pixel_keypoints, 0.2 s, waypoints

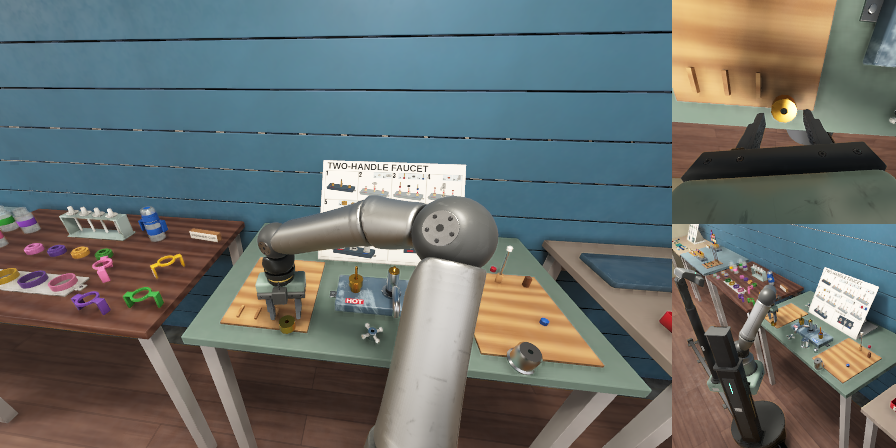R -129 230 679, 0 87 49, 100 -2 4, 54. Base. Camera 594, 0 -87 -49

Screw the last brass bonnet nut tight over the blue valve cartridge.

R444581506435634505464633506 B500500500
